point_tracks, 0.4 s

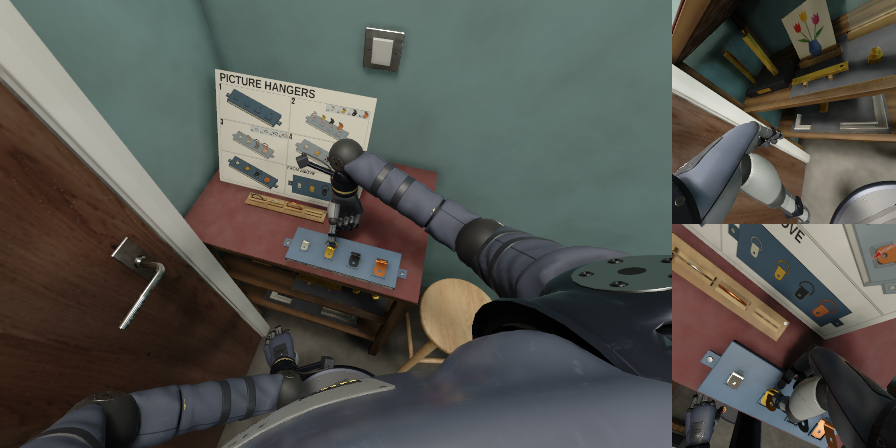R -7 35 735, -21 97 16, 25 -10 96, 0, tips 15 35 124, 16 56 125, 7 44 71, -10 40 64, -22 39 58. L -130 365 828, 0 54 84, 37 78 -50, 96, tips 15 12 123, 21 -106 124, 4 -106 125, -13 -107 122, -28 -104 102. Base. Head -21 57. Camera 1535, 0 -54 -84
0: (342.3, 190.2, 0.716)
1: (331.2, 237.4, 0.725)
2: (333.3, 236.3, 0.745)
3: (0.015, 0.035, 0.124)
4: (0.016, 0.056, 0.125)
5: (0.007, 0.044, 0.071)
6: (-0.010, 0.040, 0.064)
7: (-0.022, 0.039, 0.058)
10: (283.0, 342.9, 0.727)
11: (295.5, 372.1, 0.799)
12: (283.7, 331.2, 0.857)
13: (0.015, 0.012, 0.123)
14: (0.021, -0.106, 0.124)
15: (0.004, -0.106, 0.125)
16: (-0.013, -0.107, 0.122)
17: (-0.028, -0.104, 0.102)
base: (0.000, 0.000, 0.000)
head: (-0.375, 1.003)

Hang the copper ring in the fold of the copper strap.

0: (343.2, 186.5, 0.719)
1: (331.9, 233.7, 0.726)
2: (334.3, 232.4, 0.749)
3: (0.015, 0.033, 0.124)
4: (0.015, 0.060, 0.125)
5: (0.007, 0.044, 0.074)
6: (-0.010, 0.040, 0.066)
7: (-0.021, 0.039, 0.059)
10: (283.1, 342.9, 0.727)
11: (295.6, 372.2, 0.799)
12: (283.8, 331.2, 0.857)
head: (-0.374, 1.001)
